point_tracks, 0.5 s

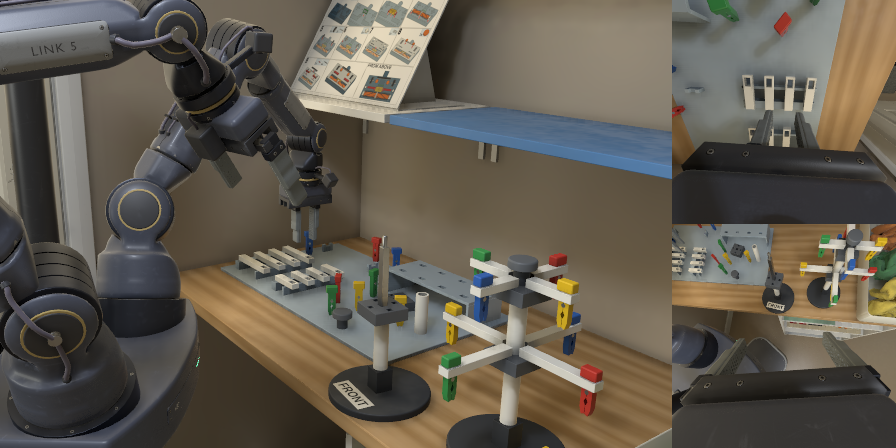R -89 -48 861, 37 70 62, 72 21 -66, 110. L -70 25 1599, -3 96 28, -83 13 -54, 31. Base. Camera 597, 2 -96 -28
0: (214.1, 104.0, 0.787)
1: (227.8, 174.7, 0.904)
2: (298.0, 192.8, 0.817)
10: (304.8, 182.2, 1.565)
11: (294.1, 235.9, 1.586)
12: (313.5, 232.6, 1.613)
base: (0.000, 0.000, 0.000)

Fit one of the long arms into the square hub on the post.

0: (214.3, 103.8, 0.787)
1: (227.9, 174.5, 0.904)
2: (298.1, 192.6, 0.818)
10: (302.3, 184.5, 1.691)
11: (287.8, 231.0, 1.728)
12: (305.3, 227.7, 1.757)
